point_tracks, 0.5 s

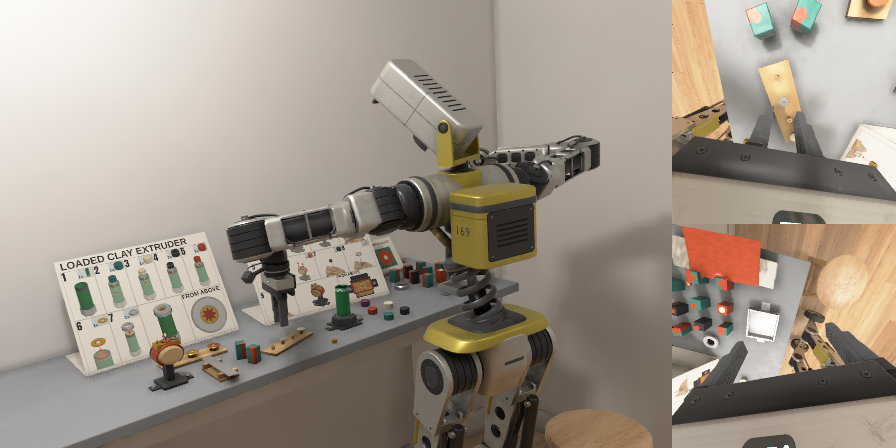R 441 10 2037, 8 98 20, 89 3 -46, 110. L -141 244 1722, 8 98 20, -45 -14 88, 29. Base. Camera 645, -8 -98 -20
0: (479.7, 187.0, 2.012)
1: (460.0, 225.6, 2.066)
2: (502.5, 226.8, 2.007)
10: (275.6, 273.3, 1.699)
11: (276.4, 315.9, 1.744)
12: (283.7, 321.1, 1.700)
base: (0.000, 0.000, 0.000)

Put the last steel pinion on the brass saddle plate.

0: (479.7, 187.0, 2.013)
1: (460.0, 225.6, 2.067)
2: (502.5, 226.8, 2.007)
10: (276.4, 279.0, 1.701)
11: (277.1, 321.4, 1.747)
12: (284.3, 326.7, 1.703)
